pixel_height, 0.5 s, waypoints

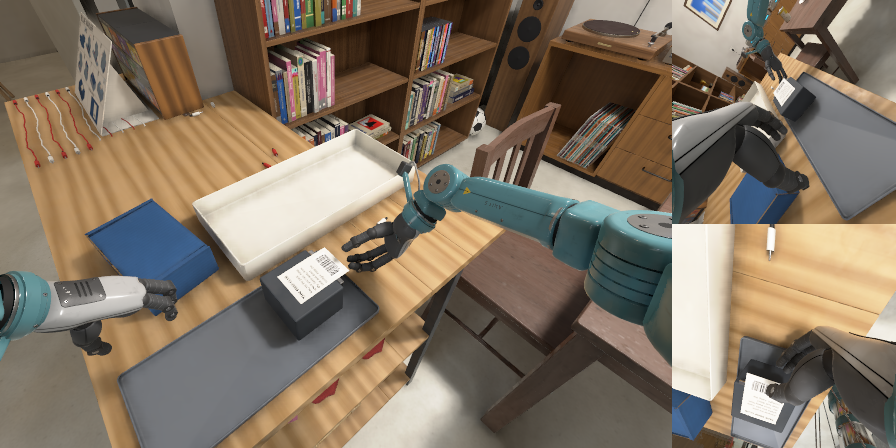R 31 510 413, -95 26 -20, 25 97 6, 30, tips 15 24 125, 21 69 126, 4 69 126. L -272 425 214, -11 99 13, -77 -1 -64, 70, tips 15 -4 125, 21 -89 125, 4 -89 126. Base. Head 0 46. Camera 597, 0 72 70, 100 0 0

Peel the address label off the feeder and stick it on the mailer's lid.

R335257084500500500500t500500500i500500500 L136327172500500500501t500499500i500500500m500500500 B500500500 E500500
